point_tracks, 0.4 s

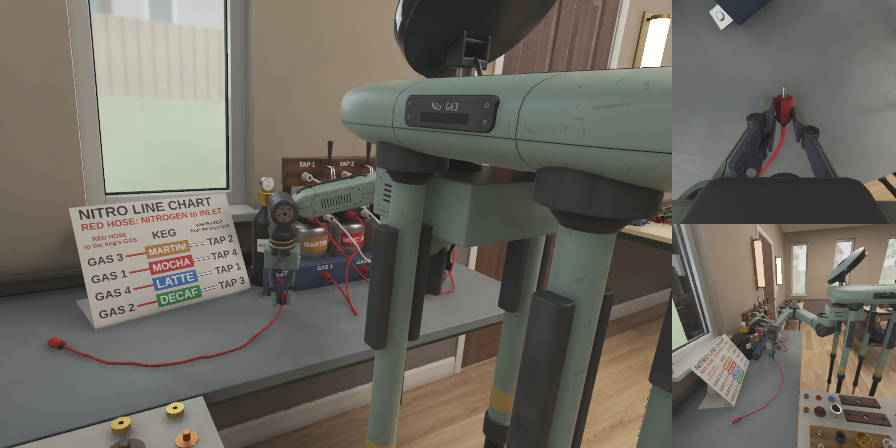R -139 190 1137, -5 92 39, 100 6 -2, 21. Base. Camera 1271, 5 -97 -25
0: (281.4, 254.6, 1.091)
1: (273.7, 295.3, 1.138)
2: (289.4, 296.3, 1.137)
base: (0.000, 0.000, 0.000)

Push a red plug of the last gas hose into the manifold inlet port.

0: (292.2, 248.4, 1.134)
1: (285.5, 288.9, 1.175)
2: (292.5, 288.0, 1.183)
